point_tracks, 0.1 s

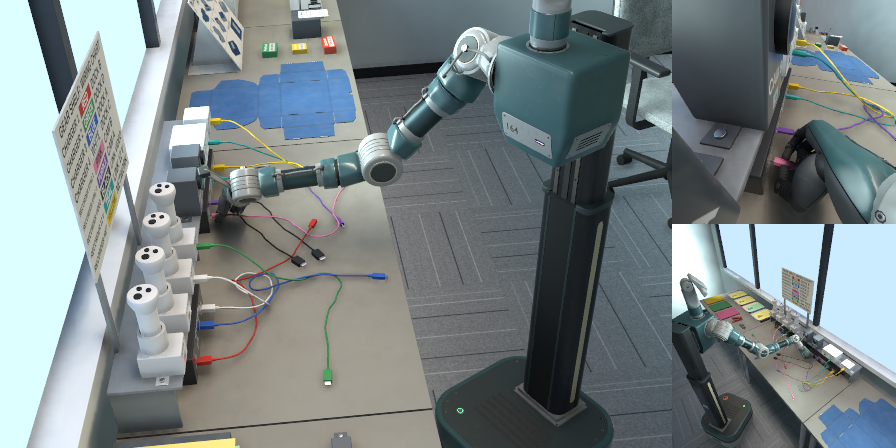R -305 -17 2071, -45 71 54, 7 -57 82, 1, tips 16 35 106, 19 56 108, 7 45 63, -10 43 55, -22 42 51. Base. Camera 1168, -5 -82 -57
0: (234.6, 182.1, 2.007)
1: (215.8, 218.8, 2.063)
2: (217.4, 214.2, 2.080)
3: (0.016, 0.035, 0.106)
4: (0.019, 0.056, 0.108)
5: (0.007, 0.045, 0.063)
6: (-0.010, 0.043, 0.055)
7: (-0.022, 0.042, 0.051)
base: (0.000, 0.000, 0.000)

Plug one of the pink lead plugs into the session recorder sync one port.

0: (234.9, 182.2, 2.007)
1: (216.1, 219.0, 2.062)
2: (217.7, 214.3, 2.080)
3: (0.016, 0.034, 0.106)
4: (0.019, 0.057, 0.108)
6: (-0.010, 0.044, 0.055)
7: (-0.021, 0.042, 0.051)
base: (0.000, 0.000, 0.001)
